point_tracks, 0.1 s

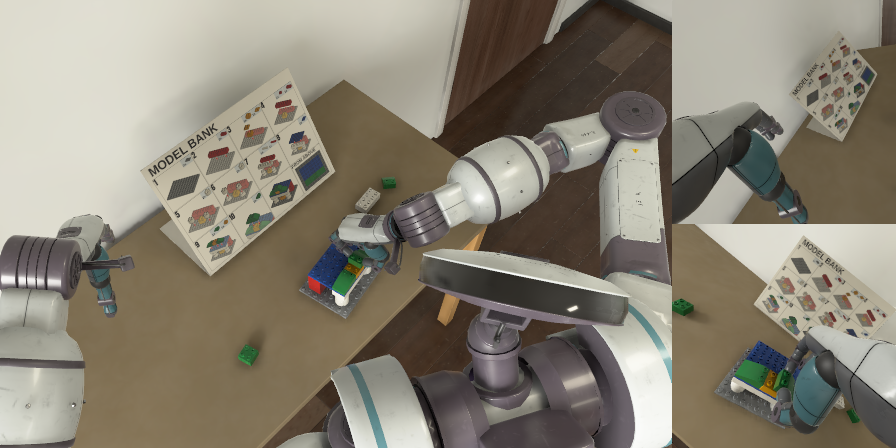R 48 75 1317, 0 55 83, -83 -46 30, 13, tips 24 34 133, 26 81 136, 9 56 78. L -393 80 1035, 0 55 84, 27 80 -53, 119, tips 22 14 152, 30 -130 154, 6 -130 154. Base. Camera 1240, 0 -55 -84
0: (359.1, 227.6, 1.217)
1: (363.7, 261.3, 1.312)
2: (350.8, 254.0, 1.322)
3: (0.024, 0.034, 0.133)
4: (0.026, 0.081, 0.136)
5: (0.009, 0.056, 0.078)
10: (80.4, 232.3, 0.934)
11: (108.1, 305.5, 0.998)
12: (102.1, 236.8, 1.071)
13: (0.022, 0.014, 0.152)
14: (0.030, -0.130, 0.154)
15: (0.006, -0.130, 0.154)
base: (0.000, 0.000, 0.000)

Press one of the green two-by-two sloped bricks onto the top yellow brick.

0: (359.0, 229.2, 1.222)
1: (361.0, 261.2, 1.319)
2: (353.3, 256.9, 1.325)
3: (0.025, 0.047, 0.128)
4: (0.028, 0.067, 0.130)
10: (80.4, 232.2, 0.935)
11: (108.1, 305.4, 0.998)
12: (102.2, 236.7, 1.072)
